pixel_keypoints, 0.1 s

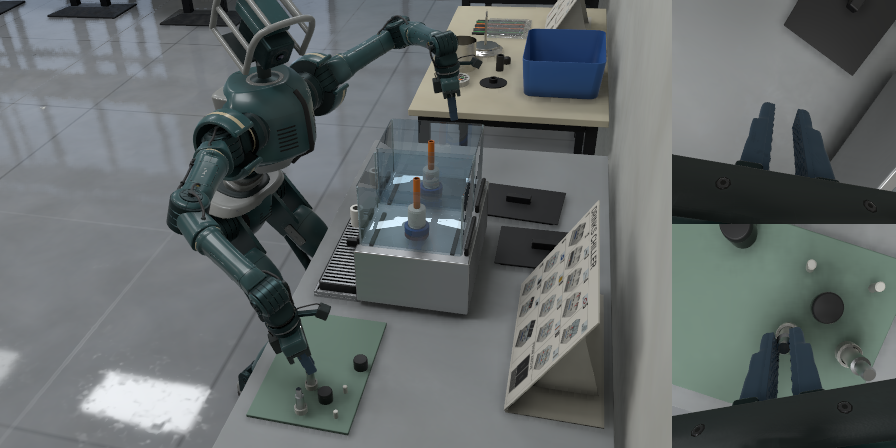R -56 295 1544, 35 74 57, 24 52 -82, 11. L 335 -314 2106, 20 84 51, -3 52 -85, 18. Base. Camera 1158, -7 -83 -55

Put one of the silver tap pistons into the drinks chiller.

R449645495471697493473707498 B500500500
